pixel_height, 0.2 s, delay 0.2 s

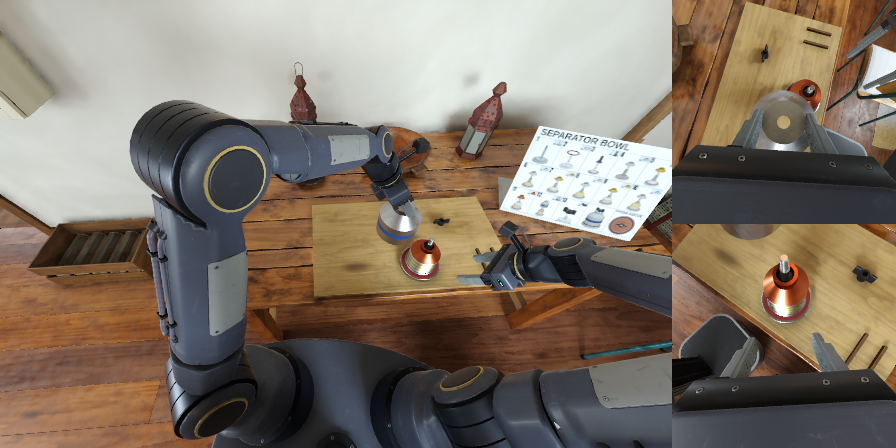R 343 592 295, -36 86 37, 72 0 70, 72. L 173 488 426, 50 86 13, 24 0 -97, 54. Base. Camera 755, 0 81 59, 100 0 0

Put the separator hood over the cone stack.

R470268162500500500500 L441205291500511499487 B500500500
